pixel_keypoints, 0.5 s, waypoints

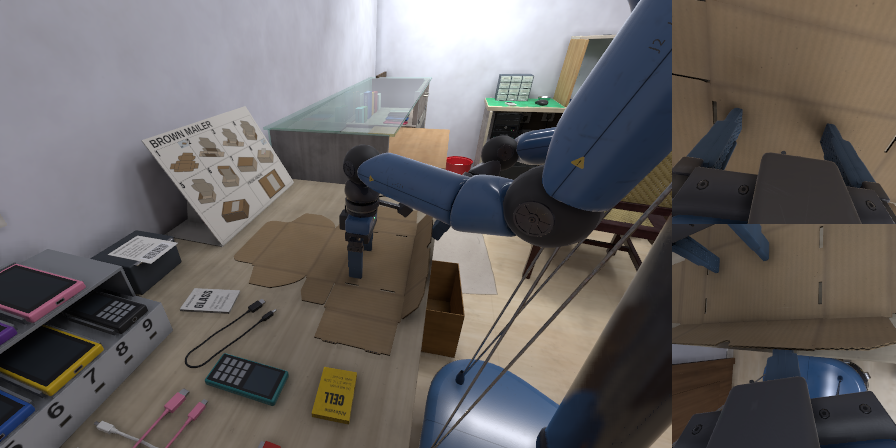R 236 22 742, -56 79 24, 11 -22 97, 0. L 58 78 713, 3 86 51, 29 -49 82, 94. Base. Camera 1266, -3 -86 -51

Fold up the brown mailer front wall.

R613433502584501507584497516 L526486506530532508519579501 B500500500
